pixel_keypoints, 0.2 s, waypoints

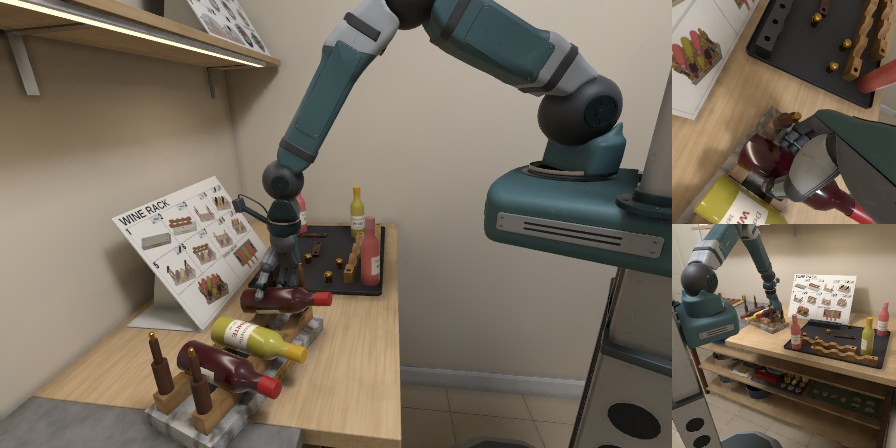R -135 146 671, -33 92 -22, 37 34 86, 44, tips 15 18 124, 21 76 125, 4 77 126. Base. Camera 462, -4 -94 -34

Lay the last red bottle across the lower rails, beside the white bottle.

R454535506425615516439620497t503523495i500485497m500492498
